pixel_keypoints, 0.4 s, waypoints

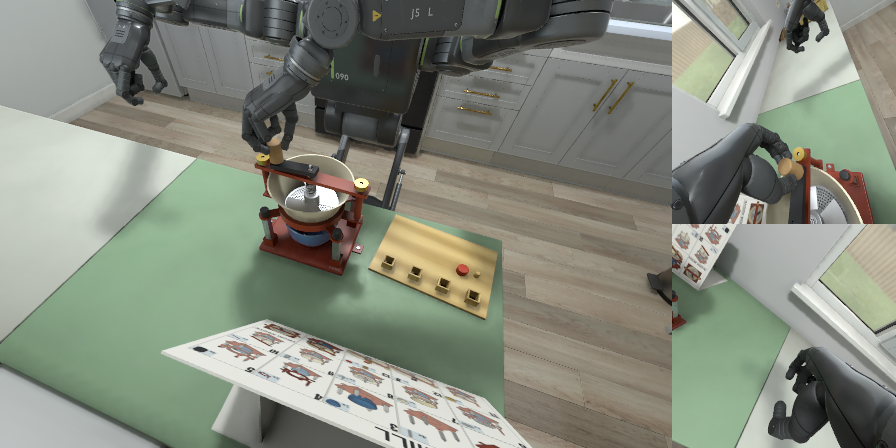R -397 -264 638, -3 65 76, -33 71 -62, 20, tips 17 23 106, 17 72 108, 6 44 74, -10 40 66, -22 39 59. L -111 -145 543, -2 67 74, 98 -12 14, 18, tips 15 -31 124, 23 -65 125, 6 -64 125, -10 -42 56, -22 -42 51. Base. Camera 562, 3 -65 -76

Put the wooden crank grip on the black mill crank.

Rt500500500i500501500m500500500r500500500l501500499 L428281506445381503432382507t501487496i499506498m500506498r500500500l500500500 B500500500
